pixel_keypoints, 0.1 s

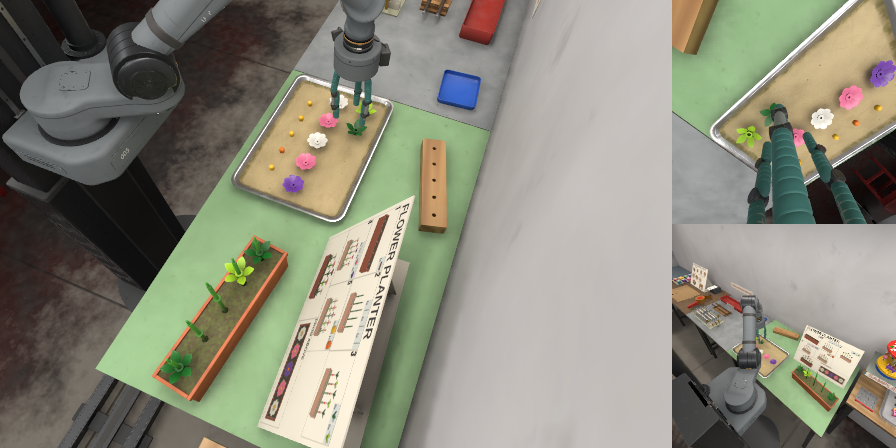R 39 -283 1043, -3 48 88, -33 82 -46, 63. Base. Camera 871, 3 -48 -88

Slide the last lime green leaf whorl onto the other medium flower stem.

R527261537529301532518333534 B500500500
